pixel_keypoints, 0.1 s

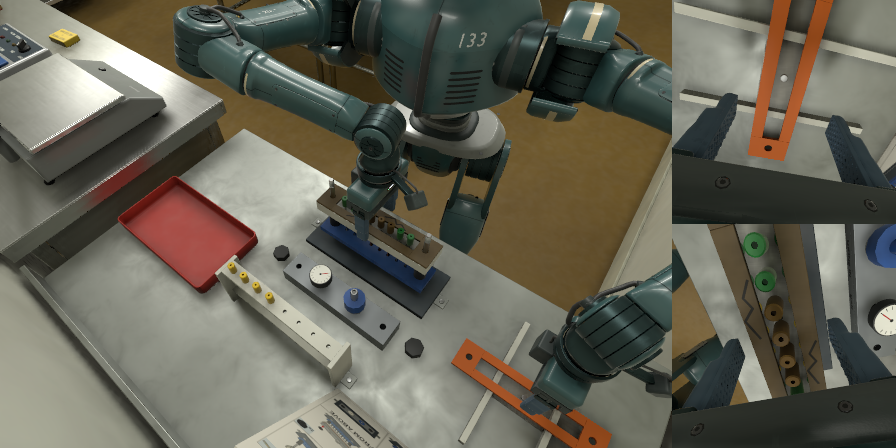R 75 -10 721, 6 58 81, -63 65 -42, 74. L 309 236 583, 4 58 81, -63 64 -43, 79. Base. Camera 730, -6 -59 -81

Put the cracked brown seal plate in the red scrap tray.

R541425500548477489530505512 L741697500 B500500500
